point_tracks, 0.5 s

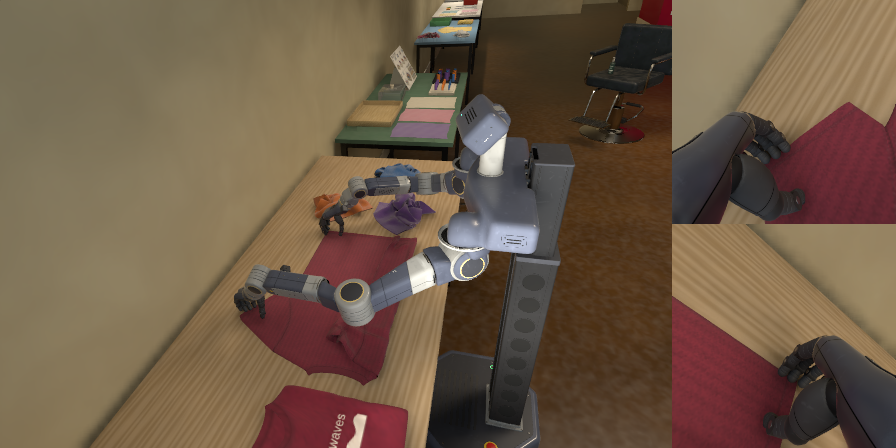R -12 34 1746, 9 84 53, -95 -9 30, 46, tips 15 17 125, 21 77 125, 4 78 125, -13 77 122, -28 79 110. L -259 283 1397, 8 84 54, 63 37 -68, 46, tips 15 -16 125, 21 -77 125, 4 -77 125, -12 -78 122, -27 -80 109. Base. Camera 1801, -9 -84 -54
0: (329.4, 206.2, 1.682)
1: (339.7, 232.1, 1.736)
2: (324.6, 230.6, 1.756)
3: (0.015, 0.017, 0.125)
4: (0.021, 0.077, 0.125)
5: (0.004, 0.078, 0.125)
6: (-0.013, 0.077, 0.122)
7: (-0.028, 0.079, 0.110)
10: (249.2, 281.1, 1.332)
11: (261.4, 314.1, 1.375)
12: (251.3, 303.9, 1.419)
13: (0.015, -0.016, 0.125)
14: (0.021, -0.077, 0.125)
15: (0.004, -0.077, 0.125)
16: (-0.012, -0.078, 0.122)
17: (-0.027, -0.080, 0.109)
base: (0.000, 0.000, 0.000)

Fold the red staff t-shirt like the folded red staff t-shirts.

0: (330.6, 207.1, 1.682)
1: (337.5, 232.6, 1.741)
2: (329.1, 231.8, 1.751)
3: (0.015, 0.030, 0.125)
4: (0.021, 0.063, 0.125)
5: (0.004, 0.063, 0.125)
6: (-0.013, 0.065, 0.122)
7: (-0.028, 0.064, 0.110)
10: (250.0, 282.7, 1.331)
11: (260.8, 314.1, 1.380)
12: (253.7, 307.1, 1.411)
13: (0.015, -0.029, 0.124)
14: (0.021, -0.066, 0.126)
15: (0.004, -0.066, 0.125)
16: (-0.012, -0.063, 0.122)
17: (-0.027, -0.065, 0.109)
